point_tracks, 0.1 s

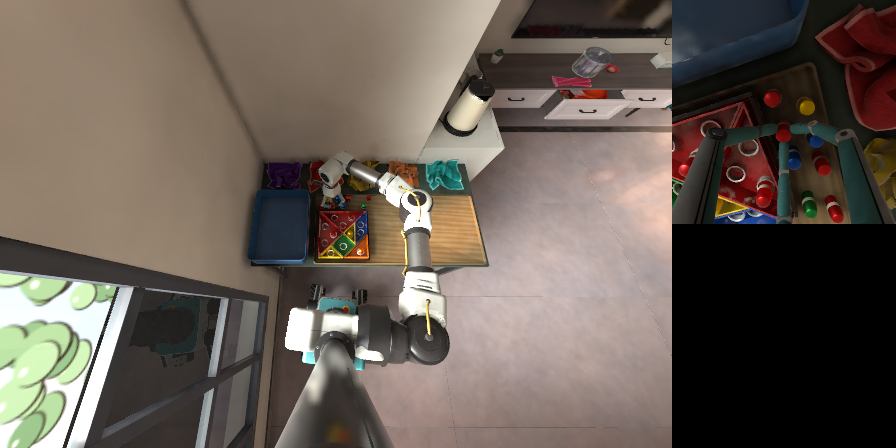R -19 -103 1173, 1 36 93, 74 -63 24, 20, tips 0 -17 199, 14 8 199, -14 8 199. Base. Camera 1830, 0 -36 -93
0: (330.8, 191.8, 1.061)
1: (328.4, 205.5, 1.168)
2: (334.2, 200.7, 1.178)
3: (0.000, -0.017, 0.199)
4: (0.014, 0.008, 0.199)
5: (-0.014, 0.008, 0.199)
base: (0.000, 0.000, 0.000)

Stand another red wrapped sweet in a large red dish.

0: (330.8, 189.2, 1.032)
1: (329.5, 202.6, 1.141)
2: (333.2, 199.5, 1.147)
3: (0.000, -0.010, 0.197)
4: (0.004, 0.002, 0.196)
5: (-0.004, 0.002, 0.195)
